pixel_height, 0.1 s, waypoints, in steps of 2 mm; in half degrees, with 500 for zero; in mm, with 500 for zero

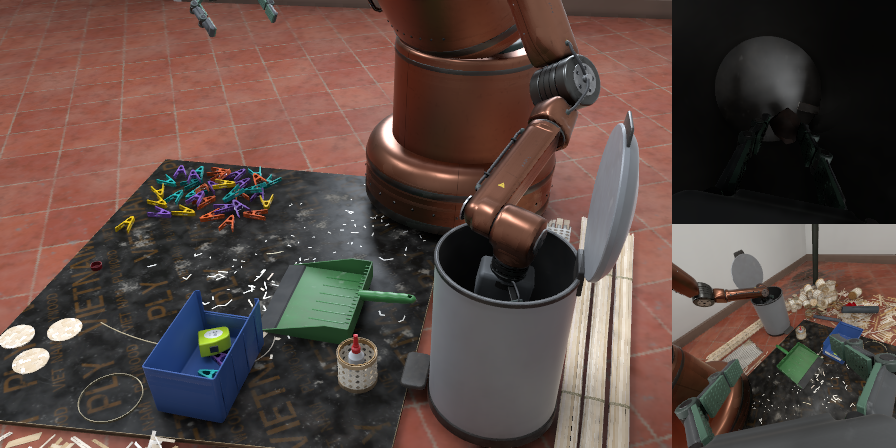R -216 454 1460, 48 54 -69, -82 -1 -58, 138. L 247 925 961, -13 99 7, -96 -14 24, 50. Camera 1055, -2 56 83, 100 4 0

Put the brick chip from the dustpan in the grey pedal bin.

R244025300500500499500 L484341063499500500488
